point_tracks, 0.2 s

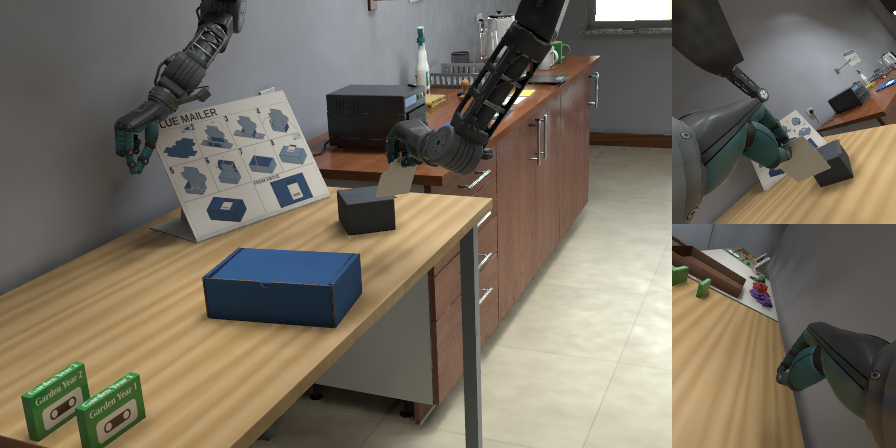R -401 -113 1778, -11 99 13, -72 1 -69, 0, tips 14 41 123, 17 53 125, 6 44 68, -10 41 60. L 135 -127 1755, -26 47 84, 34 86 -38, 0, tips 15 -41 123, 21 -52 124, 4 -54 125, -12 -50 121. Base. Camera 644, -7 -95 -31
0: (139.4, 106.4, 1.762)
1: (139.0, 166.8, 1.785)
2: (130.2, 166.5, 1.771)
3: (0.014, 0.041, 0.123)
4: (0.017, 0.053, 0.125)
5: (0.006, 0.044, 0.068)
6: (-0.010, 0.041, 0.060)
10: (424.1, 123.9, 1.654)
11: (405.1, 162.7, 1.751)
12: (401.4, 154.2, 1.759)
13: (0.015, -0.041, 0.123)
14: (0.021, -0.052, 0.124)
15: (0.004, -0.054, 0.125)
16: (-0.012, -0.050, 0.121)
base: (0.000, 0.000, 0.000)

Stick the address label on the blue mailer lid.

0: (139.2, 106.4, 1.762)
1: (138.6, 166.7, 1.785)
2: (129.8, 166.4, 1.771)
3: (0.015, 0.045, 0.122)
4: (0.018, 0.050, 0.125)
10: (423.6, 124.1, 1.654)
11: (404.7, 162.8, 1.752)
12: (401.0, 154.3, 1.759)
13: (0.016, -0.047, 0.121)
14: (0.020, -0.047, 0.122)
15: (0.004, -0.052, 0.124)
16: (-0.012, -0.051, 0.121)
base: (0.002, 0.001, -0.109)
